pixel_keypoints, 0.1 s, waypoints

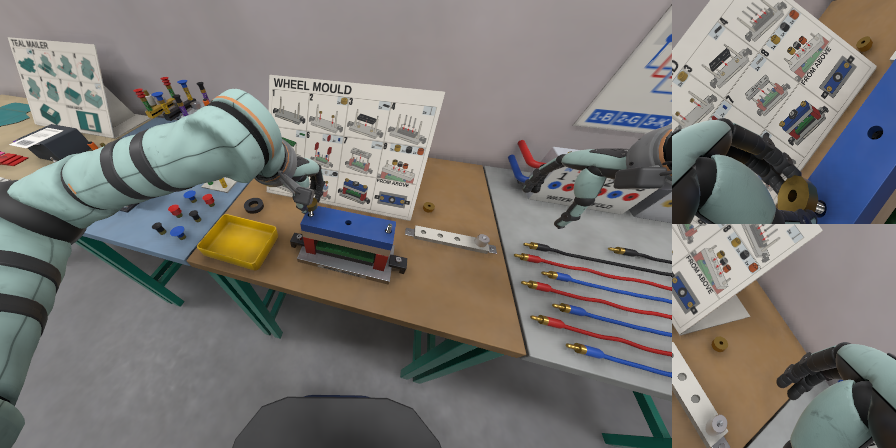R 335 -34 356, 0 64 77, 2 -77 64, 65, tips 13 1 104, 20 78 106, 5 78 106. L -50 -42 424, 0 63 77, -44 70 -57, 22, tips 13 -21 104, 20 -56 105, 5 -56 105. Base. Head 1 39. Camera 1304, 0 -64 -77

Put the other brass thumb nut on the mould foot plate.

R780359501725499496693440505t500498500i500501500m500500500 L466388517470478522477464503t501487497i499507499m500506498 B500500500 E501500
